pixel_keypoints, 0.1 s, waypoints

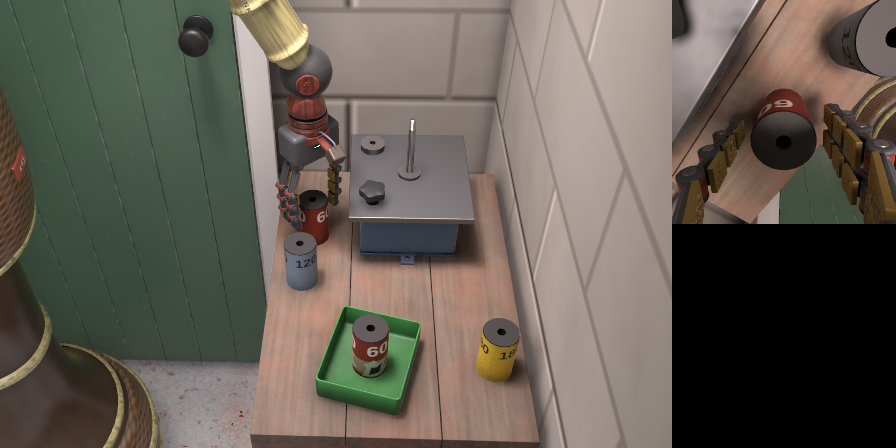R -42 -33 1337, 2 72 69, -80 42 -42, 76. Camera 976, -1 -72 -69

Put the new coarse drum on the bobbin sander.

R473402507497464507454496508
